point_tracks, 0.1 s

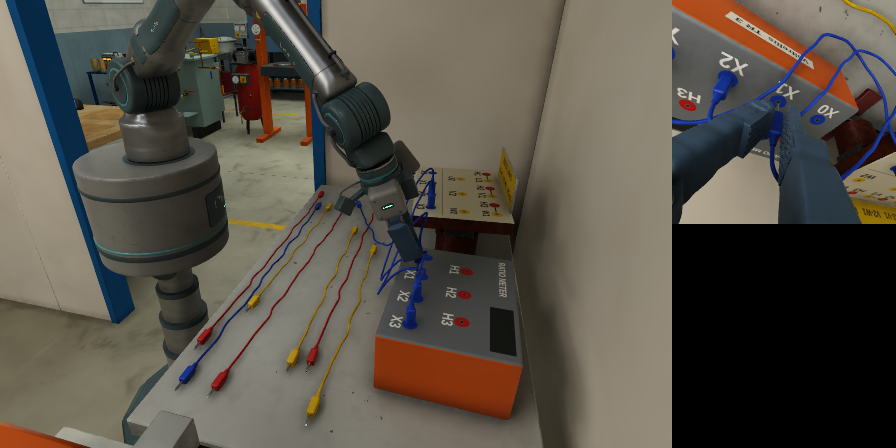R 128 43 718, 40 79 46, 6 -52 85, 11. Base. Camera 532, -2 -89 -46
0: (386.0, 189.6, 0.664)
1: (411.4, 253.5, 0.705)
2: (409.6, 243.0, 0.732)
base: (0.000, 0.000, 0.000)

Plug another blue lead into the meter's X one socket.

0: (388.5, 193.3, 0.667)
1: (413.4, 254.8, 0.713)
2: (412.2, 247.9, 0.730)
